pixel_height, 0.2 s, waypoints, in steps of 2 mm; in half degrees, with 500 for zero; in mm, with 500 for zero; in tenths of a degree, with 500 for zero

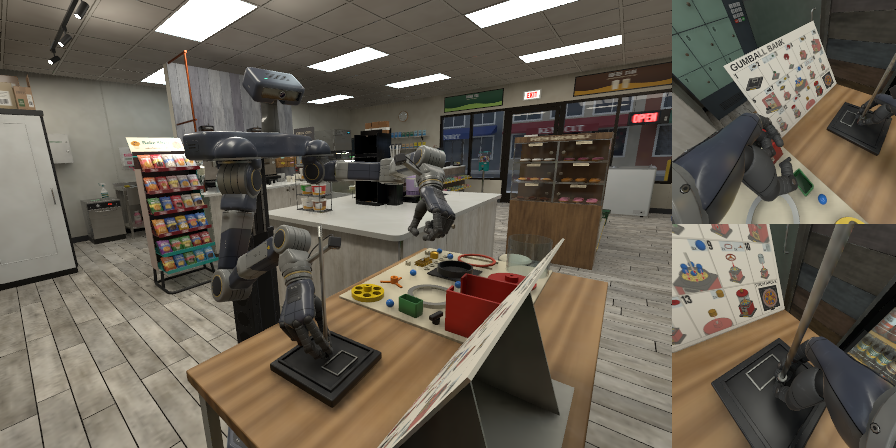R -36 370 541, 41 91 -9, -23 1 -97, 7, tips 15 34 124, 24 55 125, 7 58 125, -10 43 56, -22 42 51. L 193 210 717, -40 91 -12, -34 -3 94, 13, tips 17 -27 106, 18 -67 107, 6 -44 74, -10 -40 66, -21 -39 60. Base. Camera 1314, -1 22 98, 100 4 0

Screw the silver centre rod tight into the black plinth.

R324345472499548501493t501510497i498494497m499493498r500499501l501500500 L418239552t501501501i500500500m500500500r500500499l500500500 B500500500
